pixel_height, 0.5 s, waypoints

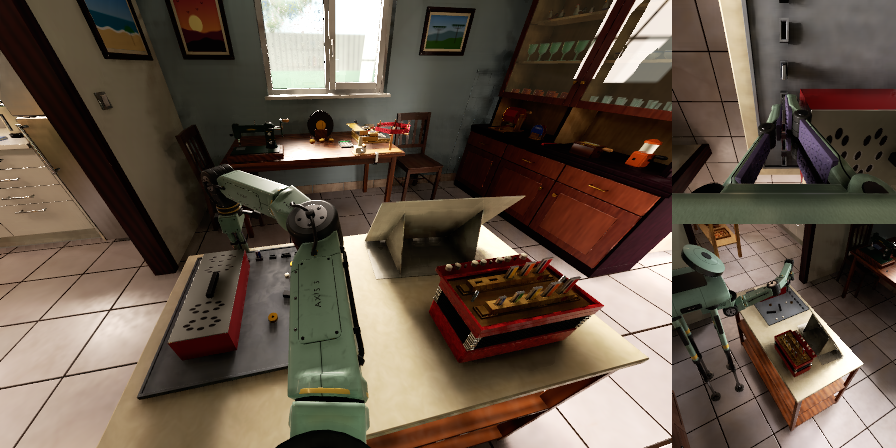R -315 498 565, 0 100 0, 19 0 -98, 3. Base. Camera 571, 0 58 82, 100 0 0

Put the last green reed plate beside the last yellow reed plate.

R252231153501500500497 B500500500
